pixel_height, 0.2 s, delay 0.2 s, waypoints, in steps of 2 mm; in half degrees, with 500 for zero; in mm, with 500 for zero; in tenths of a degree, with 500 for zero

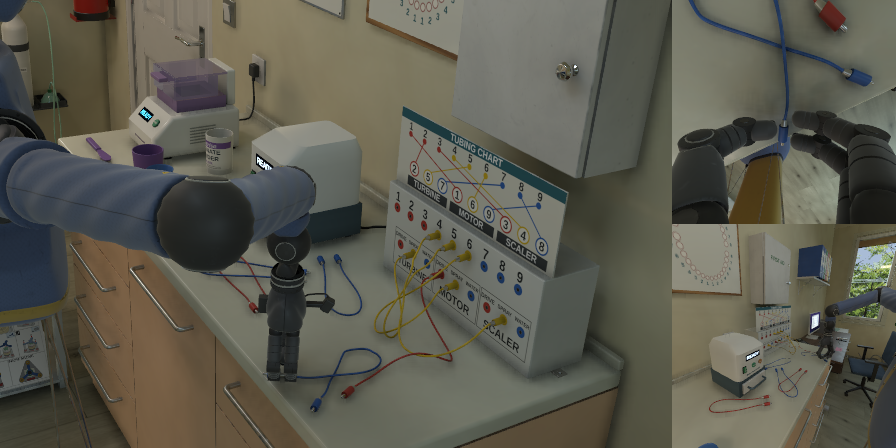R -45 988 1420, -1 100 1, -2 1 -100, 16, tips 0 -19 157, 15 18 159, -15 19 159. Base. Camera 1909, 2 44 90, 100 -5 0

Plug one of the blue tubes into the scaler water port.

R284375453499499499501t500499501i500501501m500501501 B500500500
